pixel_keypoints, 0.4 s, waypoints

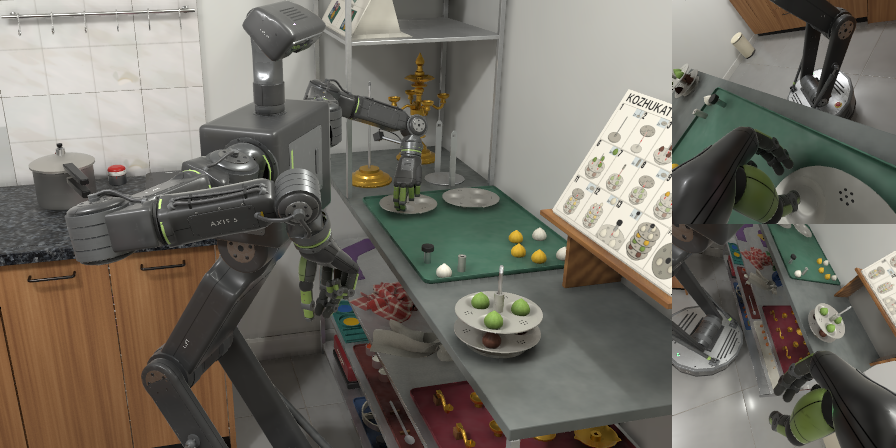R -31 139 1203, -13 97 20, 59 -8 81, 18, tips 15 31 124, 23 63 126, 6 63 125, -10 40 66, -21 39 60. L 193 -60 2175, 6 85 52, 26 -51 82, 26, tips 15 -26 124, 24 -67 126, 6 -67 125, -10 -40 66, -21 -39 60. Base. Camera 800, -1 -93 -37

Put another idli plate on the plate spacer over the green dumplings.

R489520500474630502486624498t500501500i500500500m500500500r500500500l500500500 L565418501568466503564480500t500500500i500499500m500501500l500500500 B500500500
